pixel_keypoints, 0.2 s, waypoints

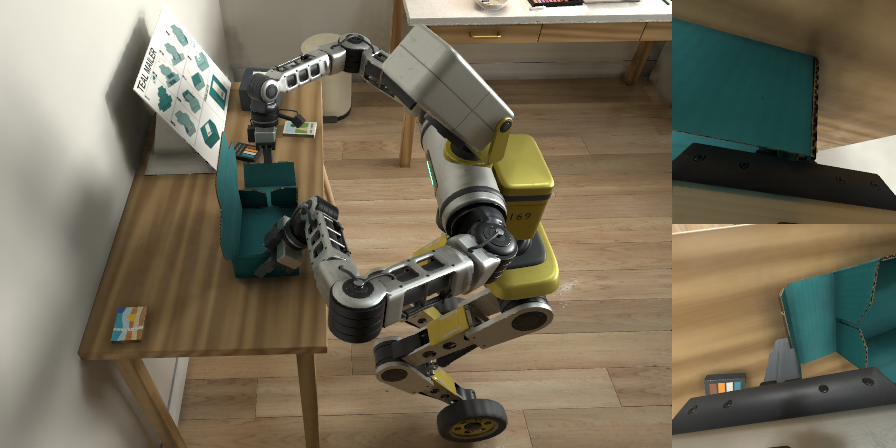R -172 -143 1419, 0 85 53, 6 52 -85, 0. L -164 96 1217, -63 55 55, 6 74 -67, 14. Base. Camera 985, 0 -68 -73

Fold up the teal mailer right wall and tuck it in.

R429372499434427511433436508 L457525507424576507425560504 B500500500
